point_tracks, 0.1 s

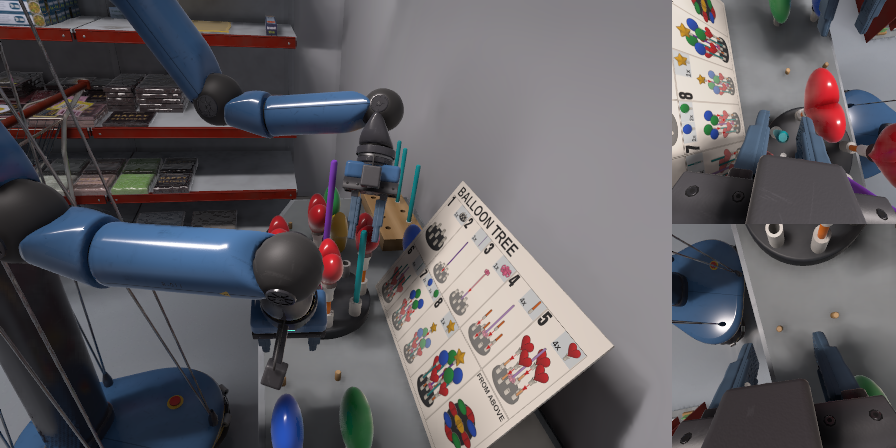R -70 174 624, -9 57 82, 99 0 11, 58. L 49 18 730, -15 99 -5, -98 -15 13, 30. Base. Camera 622, 6 -85 -53
0: (288.2, 306.3, 0.526)
1: (262.4, 339.8, 0.620)
2: (314.5, 338.2, 0.628)
10: (372.9, 166.1, 0.736)
11: (348.7, 230.9, 0.734)
12: (376.9, 235.2, 0.727)
base: (0.000, 0.000, 0.000)

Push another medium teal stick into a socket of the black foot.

0: (288.3, 306.2, 0.526)
1: (262.5, 339.8, 0.620)
2: (314.6, 338.2, 0.628)
10: (374.9, 155.2, 0.728)
11: (350.3, 220.8, 0.726)
12: (378.9, 225.0, 0.719)
